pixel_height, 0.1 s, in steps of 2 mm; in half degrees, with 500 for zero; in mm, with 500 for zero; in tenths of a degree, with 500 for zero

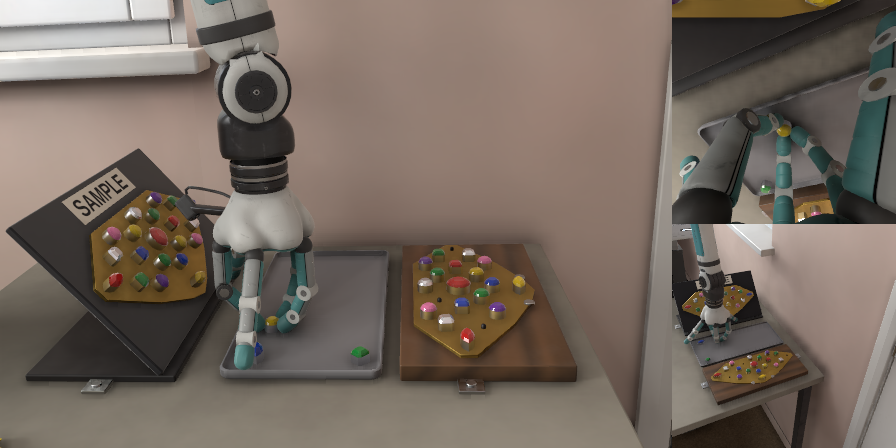R -88 341 716, 0 100 0, 98 0 18, 15, tips 0 -15 147, 113 -37 129, 9 13 147, -9 12 147, -111 -36 131. Base. Camera 1100, -2 31 95, 100 5 0

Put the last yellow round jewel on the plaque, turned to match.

R270316380500500500485t500505497i497501502m498497498r502497498l500500499 B500500500
